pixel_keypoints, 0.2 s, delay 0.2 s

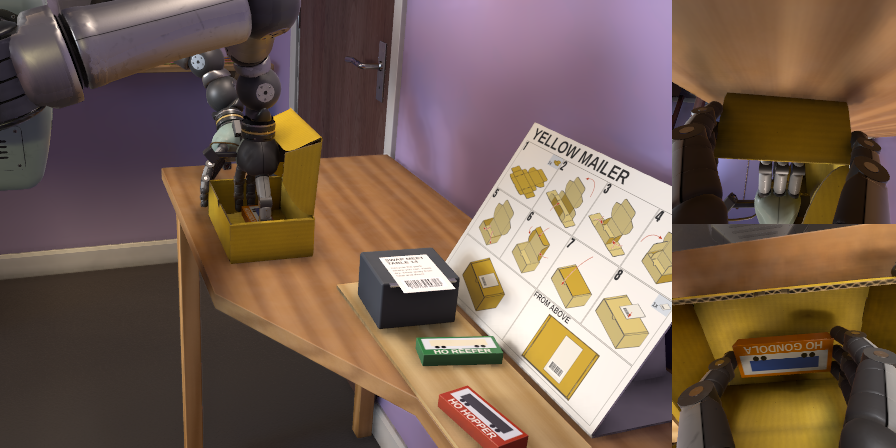R -143 -18 1405, -5 92 38, -30 -38 88, 105, tips 0 -62 146, 23 60 147, 0 61 147, -23 61 147. L -179 -64 1499, 22 88 -42, 94 -9 32, 126, tips 0 84 140, 23 -75 145, 0 -78 144, -23 -80 143. Base. Camera 1386, 5 -92 -38

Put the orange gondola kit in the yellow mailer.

R422402504428513509416479499t500509502i500496501m500496501r500495501 L398374500444446500371455500t500493504i500503501m500505502r500505502 B500500500
